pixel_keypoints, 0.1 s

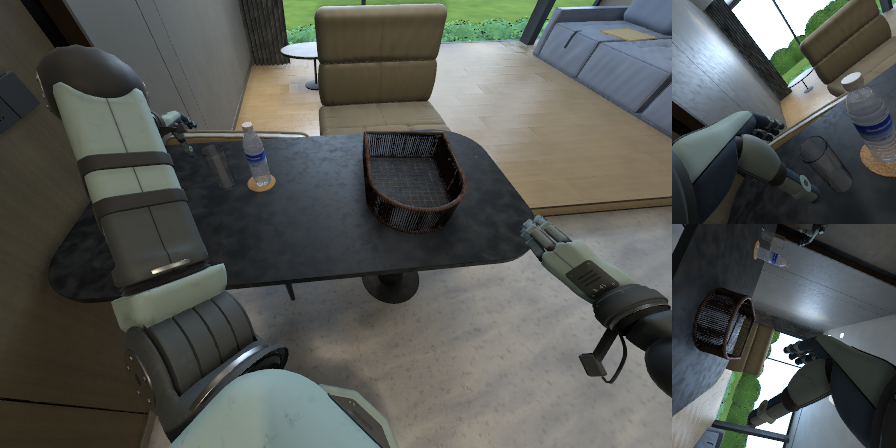R 356 40 422, 44 -31 84, -75 -64 16, 81, tips 12 -11 103, 18 89 104, 3 90 105, -10 90 102. L -395 -233 703, 18 33 93, 19 91 -36, 81, tips 12 11 103, 18 -89 104, 3 -90 105, -11 -90 102. Camera 629, 0 -63 -78

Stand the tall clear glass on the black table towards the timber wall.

done
